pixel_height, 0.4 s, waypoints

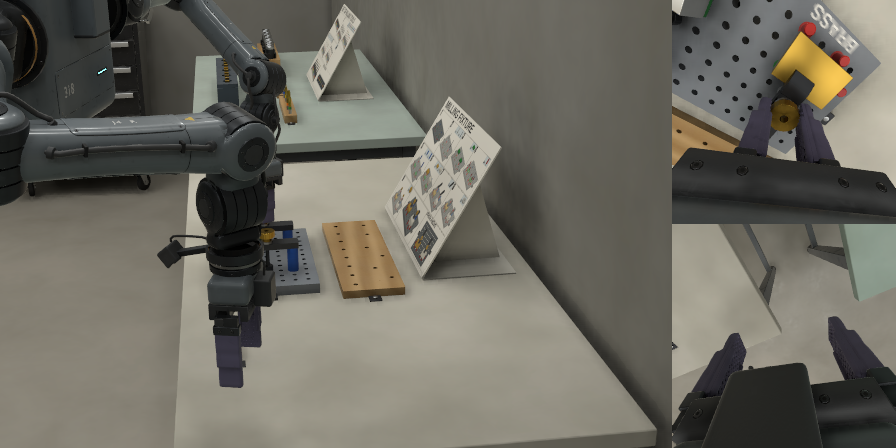R -132 594 1098, 0 100 0, -14 0 -99, 94. L -168 707 1929, 0 100 0, -55 0 84, 29. Base. Camera 793, -1 35 93, 100 2 0

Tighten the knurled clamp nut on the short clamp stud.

R240355200 L262213087500567500490 B500500500
